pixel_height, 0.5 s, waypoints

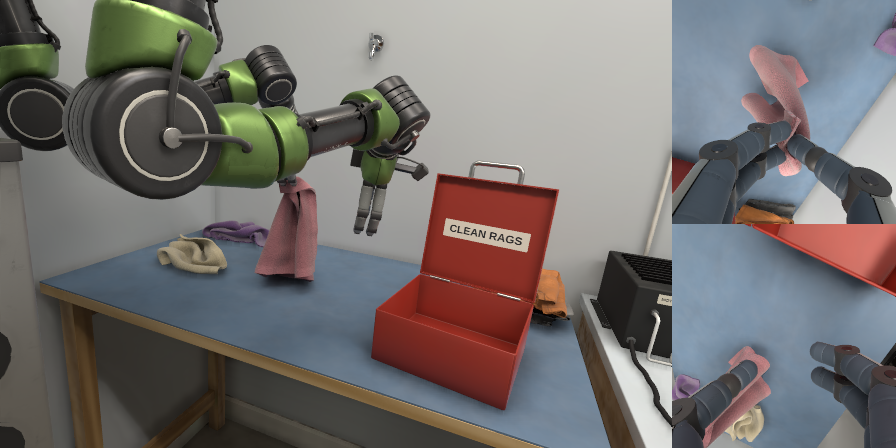R 66 176 730, -9 94 31, -5 31 -95, 44, tips 0 -31 146, 12 30 147, -12 30 147. L -94 134 872, 11 96 25, 1 -26 97, 0, tips 0 12 145, 12 -2 147, -12 -4 147. Base. Camera 397, 2 25 97, 100 -7 0

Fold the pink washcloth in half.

R364217221500500500501t500501500i500500500m500500500 L276222180489487502500t500475486i500520489m500520489 B500500500
